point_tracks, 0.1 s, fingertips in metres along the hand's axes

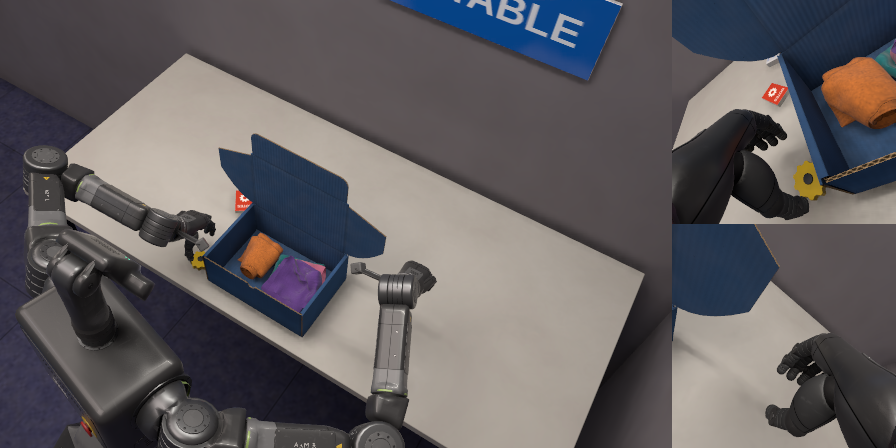R 161 157 1531, -1 54 84, 50 -72 47, 40, tips 14 19 124, 21 74 126, 4 74 125, -13 74 122, -27 77 110. L -349 51 1707, -4 58 81, -43 72 -54, 75, tips 15 -2 124, 21 -92 126, 4 -92 125, -13 -93 121, -27 -94 107. Base. Camera 2297, 4 -59 -81
0: (410.0, 265.8, 1.430)
1: (398.5, 301.2, 1.517)
2: (410.3, 281.2, 1.545)
3 thumb: (0.014, 0.019, 0.124)
4 index: (0.021, 0.074, 0.126)
5 middle: (0.004, 0.074, 0.125)
6 ring: (-0.013, 0.074, 0.122)
7 little: (-0.027, 0.077, 0.110)
10: (193.0, 215.4, 1.609)
11: (189.2, 256.8, 1.681)
12: (209.3, 229.5, 1.733)
13 thumb: (0.015, -0.002, 0.124)
14 index: (0.021, -0.092, 0.126)
15 middle: (0.004, -0.092, 0.125)
16 ring: (-0.013, -0.093, 0.121)
17 little: (-0.027, -0.094, 0.107)
base: (0.000, 0.000, 0.000)

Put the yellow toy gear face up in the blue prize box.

0: (410.0, 265.8, 1.430)
1: (398.5, 301.2, 1.517)
2: (410.2, 281.1, 1.545)
3 thumb: (0.015, 0.020, 0.124)
7 little: (-0.027, 0.076, 0.109)
10: (193.0, 219.0, 1.619)
11: (189.1, 260.0, 1.690)
12: (209.2, 232.7, 1.742)
14 index: (0.021, -0.093, 0.126)
16 ring: (-0.013, -0.092, 0.121)
17 little: (-0.028, -0.094, 0.107)
